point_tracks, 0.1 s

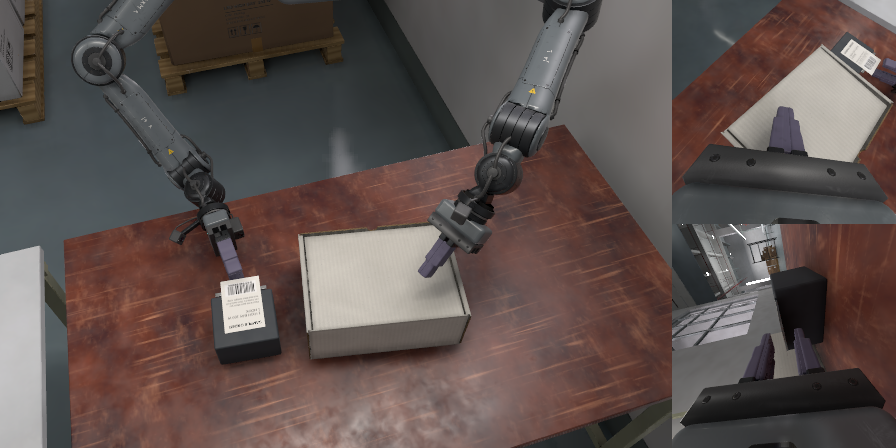R -201 97 1200, 39 80 -46, -2 51 86, 30. L 164 81 1073, -53 80 30, -66 -60 44, 0. Base. Camera 1102, 0 -59 -81
0: (216.1, 223.5, 1.255)
1: (232.5, 265.8, 1.179)
2: (235.6, 276.9, 1.222)
10: (466.8, 214.8, 1.037)
11: (422.8, 265.0, 1.077)
12: (431.0, 272.2, 1.068)
base: (0.000, 0.000, 0.000)

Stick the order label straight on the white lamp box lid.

0: (218.1, 228.3, 1.249)
1: (234.7, 271.3, 1.172)
2: (237.8, 282.2, 1.216)
10: (466.8, 214.7, 1.038)
11: (422.8, 264.9, 1.078)
12: (430.9, 272.0, 1.069)
